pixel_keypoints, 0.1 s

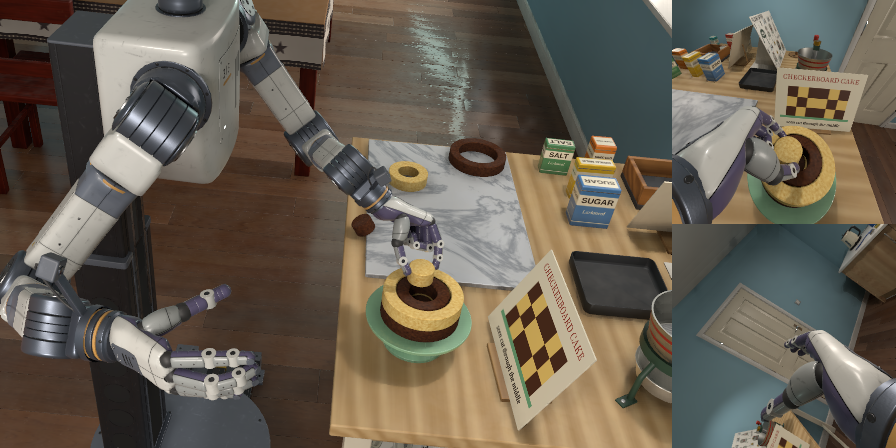R -116 115 833, 94 -28 21, 34 57 -75, 96, tips 15 -12 123, 21 106 124, 4 106 125, -13 107 122, -28 104 102. L 158 76 1365, 17 99 0, -93 16 -34, 28, tips 15 -17 124, 15 -74 125, 6 -45 64, -10 -42 56, -22 -42 51. Base. Camera 1874, 8 -80 -60

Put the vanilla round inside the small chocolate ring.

R291701500 L574467497578565499593561495t500488498i501510498m500500500r500500500l501500500 B500500500
